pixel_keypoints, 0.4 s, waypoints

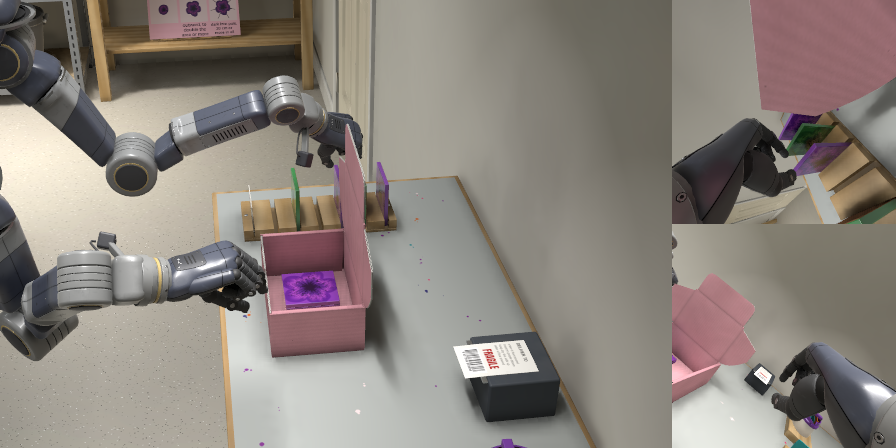R -117 98 1343, 57 55 62, 73 -68 -7, 9, tips 15 29 124, 15 63 125, 6 44 75, -10 40 66, -22 39 60. L 7 -121 1921, -7 45 89, -99 8 -12, 10, tips 14 -29 125, 15 -64 125, 6 -44 74, -10 -40 66, -21 -39 59. Base. Camera 1041, 0 -85 -53

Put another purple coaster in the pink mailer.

R357536500406617500423592500t500499500i500501500m500500500r500500500l500500500 L507388511495435511510433510t500500500i499501500m500500500r500500500l500500500 B500500500
